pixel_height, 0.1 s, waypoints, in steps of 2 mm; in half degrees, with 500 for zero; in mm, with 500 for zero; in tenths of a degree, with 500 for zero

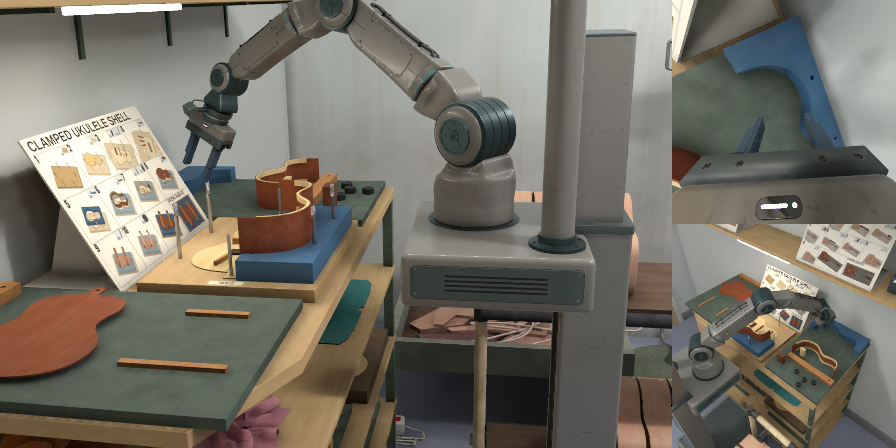R -341 363 1757, -42 90 10, -74 -41 53, 57. Base. Camera 1346, -1 28 96, 100 4 0

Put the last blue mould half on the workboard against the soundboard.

R163171484513466494501 B500500500
